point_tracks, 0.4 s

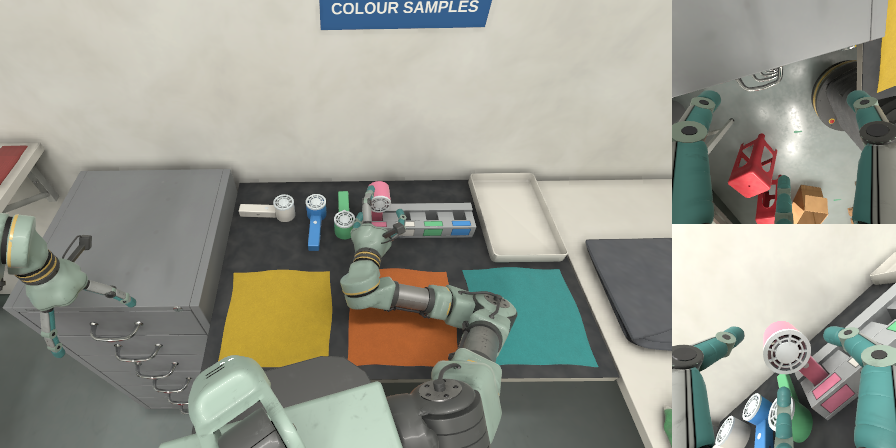R 101 -41 995, 20 -74 64, 32 67 68, 97, tips 0 -57 146, 49 28 146, -49 28 147. L -491 173 793, 2 63 78, 96 -22 15, 142, tips 0 82 147, 71 -41 147, -71 -41 147. Base. Camera 892, -2 -63 -78
0: (369.0, 244.2, 0.918)
1: (369.9, 189.3, 0.956)
2: (381.7, 222.3, 1.035)
3: (0.000, -0.057, 0.146)
4: (0.049, 0.028, 0.146)
5: (-0.049, 0.028, 0.147)
10: (50.9, 279.3, 0.699)
11: (128.4, 301.0, 0.805)
12: (41.2, 321.5, 0.780)
13: (0.000, 0.082, 0.147)
14: (0.071, -0.041, 0.147)
15: (-0.071, -0.041, 0.147)
base: (0.000, 0.000, 0.000)

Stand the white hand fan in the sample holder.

0: (379.3, 244.1, 0.881)
1: (362.7, 195.0, 0.947)
2: (367.8, 234.9, 1.013)
4: (0.049, 0.029, 0.146)
5: (-0.049, 0.029, 0.146)
10: (51.1, 279.3, 0.699)
11: (128.6, 301.0, 0.805)
12: (41.3, 321.5, 0.780)
